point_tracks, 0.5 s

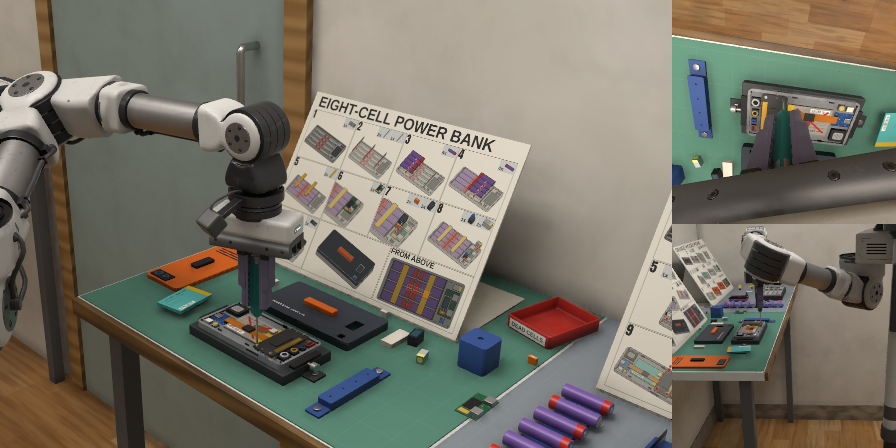R -103 95 1112, -3 92 38, -93 -16 32, 14. Base. Camera 1466, 3 -92 -38
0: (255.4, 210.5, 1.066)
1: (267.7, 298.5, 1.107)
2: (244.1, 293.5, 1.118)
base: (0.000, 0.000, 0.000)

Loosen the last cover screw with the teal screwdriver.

0: (257.1, 205.7, 1.061)
1: (261.7, 294.9, 1.100)
2: (253.9, 288.9, 1.115)
